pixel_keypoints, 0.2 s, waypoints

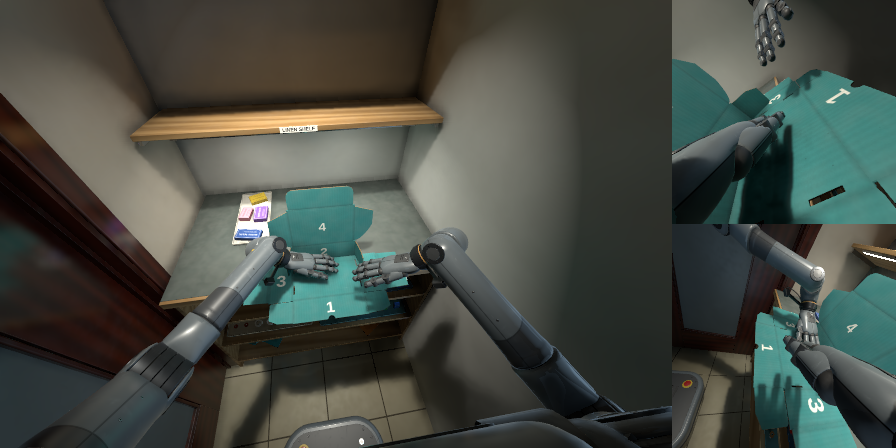R 150 190 643, -2 82 57, -93 -23 30, 28, tips 58 103 74, 33 143 97, 6 153 101, -22 145 96. L -94 196 795, 12 71 69, -95 28 -13, 28, tips 58 -103 74, 33 -143 96, 6 -153 101, -22 -144 97. Base. Camera 1525, 0 -72 -70

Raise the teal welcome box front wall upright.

R562582454562629464546618468t500500500i500500500m500499500r500500500 L465553519467587512476583510t499500500i500500500m500516515r500501500 B500500500
